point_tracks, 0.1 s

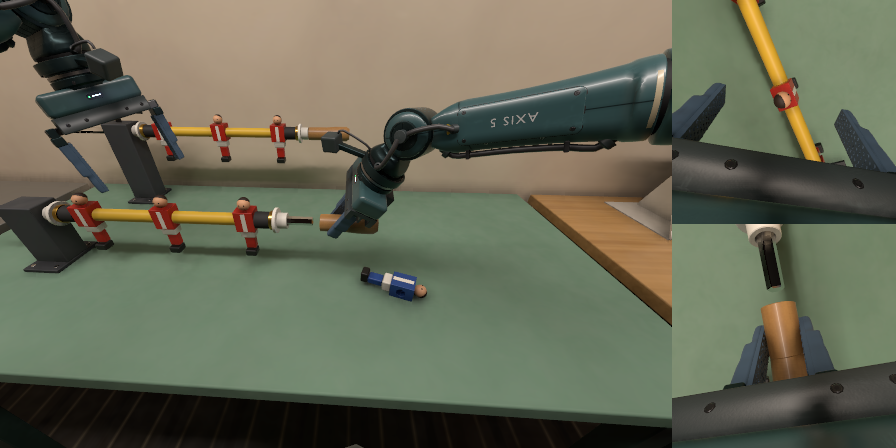R -1 -1 475, -49 56 67, 6 -74 67, 30. L -319 -93 421, 22 80 56, -63 56 -54, 110. Base. Head 4 33. Camera 372, 0 -84 -55
0: (372.8, 178.4, 0.395)
1: (333.8, 232.9, 0.458)
2: (335.5, 212.6, 0.492)
10: (83.6, 85.2, 0.354)
11: (94.8, 184.8, 0.386)
12: (178.1, 149.8, 0.457)
base: (0.000, 0.000, 0.000)
head: (0.065, 0.580)

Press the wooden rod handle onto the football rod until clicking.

0: (372.2, 178.3, 0.395)
1: (333.5, 230.6, 0.462)
2: (334.8, 214.7, 0.488)
10: (83.6, 85.3, 0.354)
11: (94.8, 184.9, 0.386)
12: (178.1, 149.9, 0.457)
head: (0.065, 0.578)
